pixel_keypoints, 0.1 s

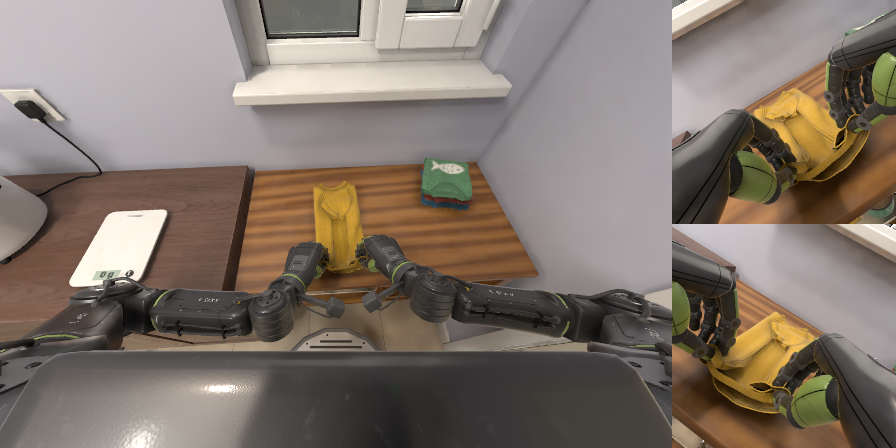R 66 88 587, -30 31 90, -25 -94 24, 0, tips 15 42 122, 21 57 125, 4 56 125, -13 53 122, -27 55 109. L -32 98 582, 26 25 93, -8 97 -24, 0, tips 16 -42 123, 21 -56 125, 5 -56 124, -12 -52 121, -28 -53 110. Base. Head 0 57. Camera 598, 0 -54 -84

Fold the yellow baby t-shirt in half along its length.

R549529486526552489523540489t501507497i500494498m500498499r500500500l500500500 L467542486t501491497i499507497m500502499r500500500l500500500 B500500500
